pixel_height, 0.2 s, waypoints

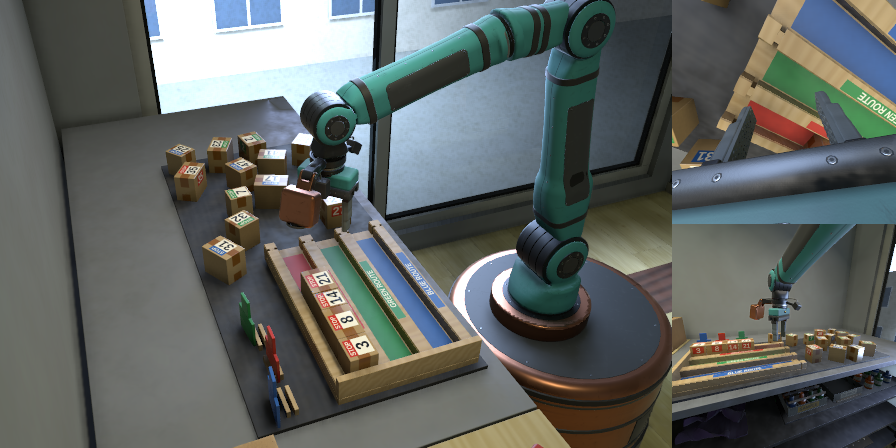R -12 738 1099, 0 100 0, 92 0 -40, 66. Camera 852, 0 56 83, 100 0 0

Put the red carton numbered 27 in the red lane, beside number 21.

R331200114501543500500
